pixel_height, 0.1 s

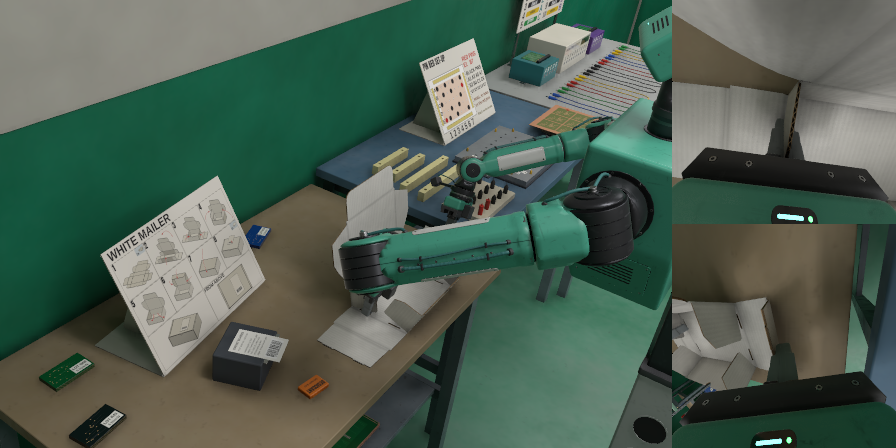R 406 1097 1755, -24 90 -36, 50 43 75, 0. L 181 1135 1462, -15 98 11, 57 0 82, 3. Base. Camera 1152, 5 52 85, 100 -9 0

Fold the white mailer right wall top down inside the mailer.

R440248032496500503500 L367312007499501498502 B500500500
